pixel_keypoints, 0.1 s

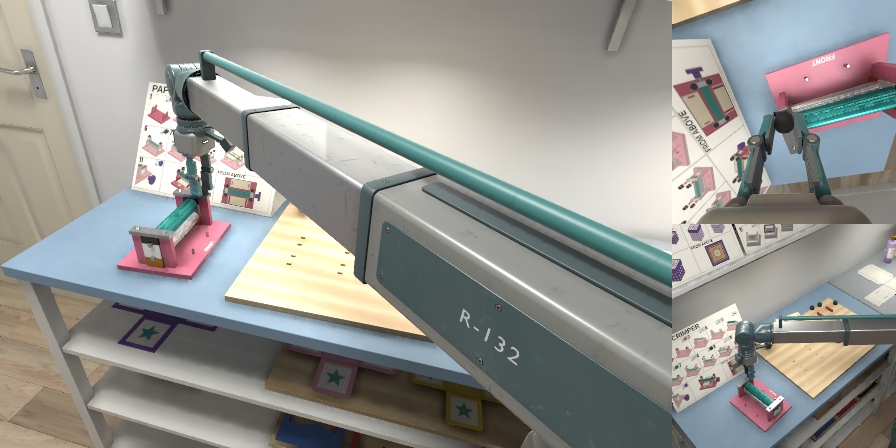R -306 -86 911, -5 86 52, -42 45 -79, 24. Base. Camera 529, 5 -85 -52

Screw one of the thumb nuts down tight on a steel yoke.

R359367500373440494360447507 B500500500
